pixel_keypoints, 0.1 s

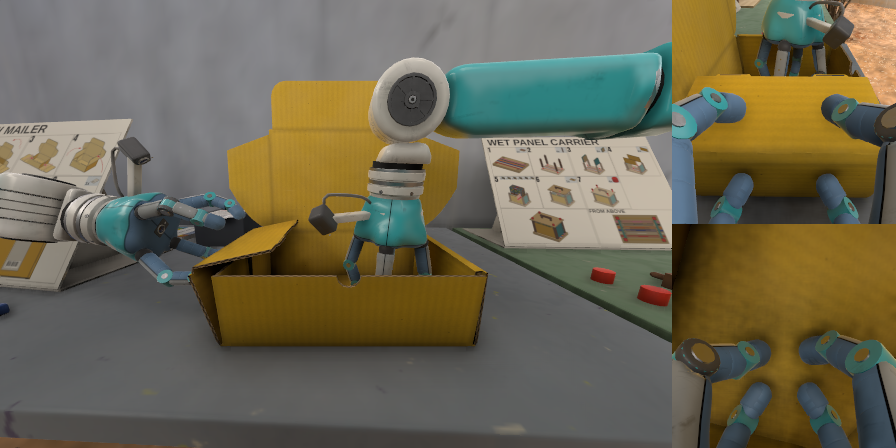R 61 88 287, -3 96 29, 30 -27 92, 28, tips 0 -20 122, 22 0 123, 0 22 123, -21 0 123. L -137 19 275, 98 17 5, 14 -53 -83, 64, tips 0 38 123, 39 0 123, 0 -39 123, -40 0 123. Base. Head 0 12. Camera 162, 0 -98 -21

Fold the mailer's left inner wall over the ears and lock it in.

R556473508544628501549592514t500495503i500500500m500500500r497500502 L303471497395481491407534505t500500500i501500500m500500500r501500500 B500500500
